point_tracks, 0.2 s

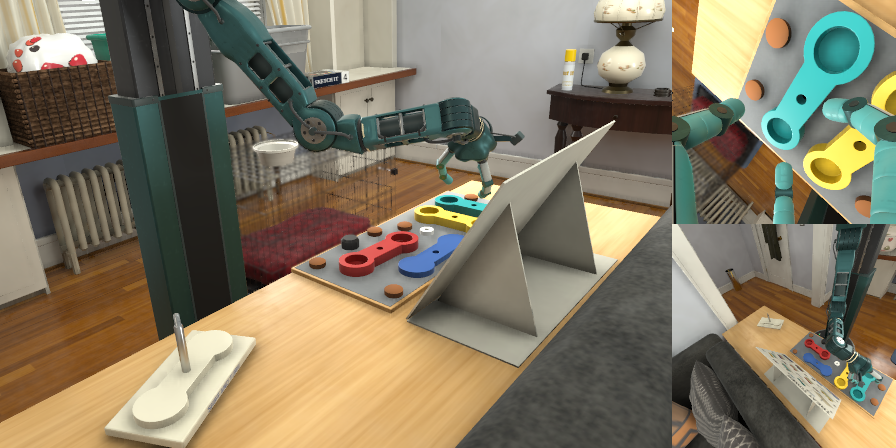R 304 -103 1233, 17 62 76, -61 67 -41, 79, tips 0 -48 152, 41 24 152, -41 24 152. Base. Camera 490, -5 -92 -38
0: (471.0, 138.2, 1.141)
1: (480.8, 163.9, 1.253)
2: (458.4, 191.8, 1.213)
3: (0.000, -0.048, 0.152)
4: (0.041, 0.024, 0.152)
5: (-0.041, 0.024, 0.152)
base: (0.000, 0.000, 0.000)

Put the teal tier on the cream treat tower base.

0: (466.3, 148.1, 1.129)
1: (479.9, 160.1, 1.244)
2: (456.2, 193.5, 1.224)
